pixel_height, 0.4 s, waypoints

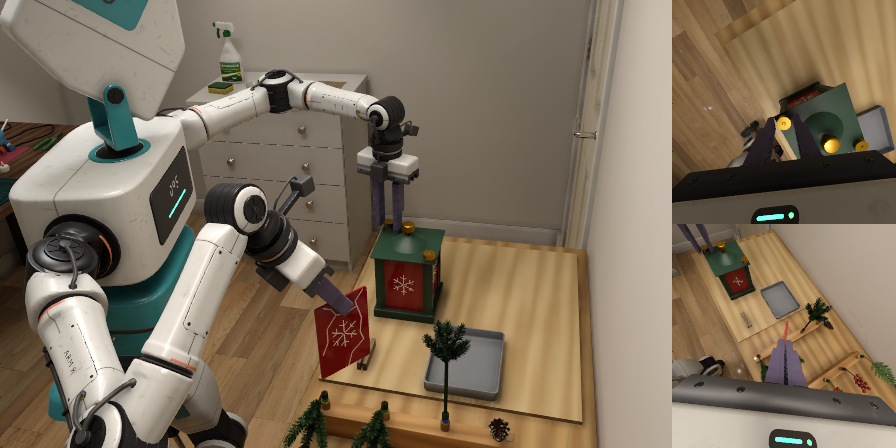R -33 588 772, 45 84 31, 58 -1 -82, 2. L 70 735 1258, 0 100 0, 82 0 -58, 33. Base. Camera 924, -3 50 86, 100 7 0

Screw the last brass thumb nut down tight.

R340303336500500500498 L388221189500443500467 B500500500
